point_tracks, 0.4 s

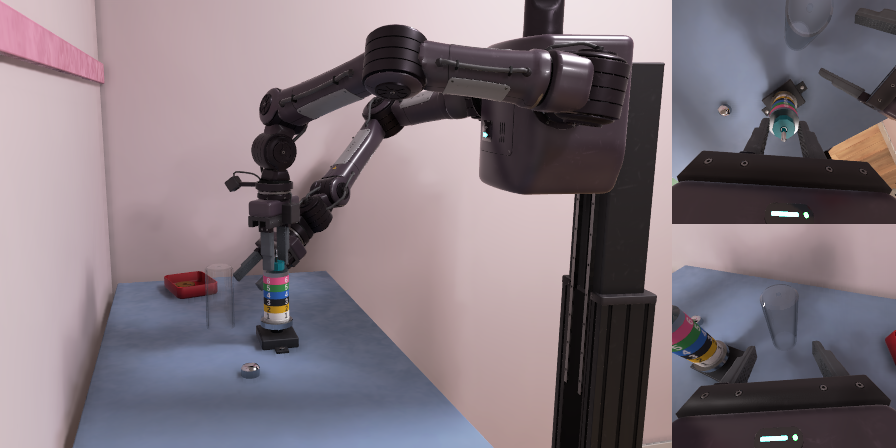R -180 116 1354, -63 66 -41, -64 -14 76, 80. L -115 70 1216, 0 98 18, 44 -17 88, 41. Base. Camera 452, 1 -98 -18
0: (287.2, 239.7, 1.403)
1: (262.8, 282.9, 1.316)
2: (237.4, 273.0, 1.392)
10: (273.6, 197.4, 1.194)
11: (282.8, 256.6, 1.243)
12: (266.1, 263.5, 1.189)
base: (0.000, 0.000, 0.000)

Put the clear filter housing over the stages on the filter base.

0: (287.3, 239.9, 1.403)
1: (262.9, 283.1, 1.317)
2: (237.5, 273.2, 1.392)
10: (273.8, 197.5, 1.194)
11: (269.8, 256.6, 1.243)
12: (279.7, 263.7, 1.188)
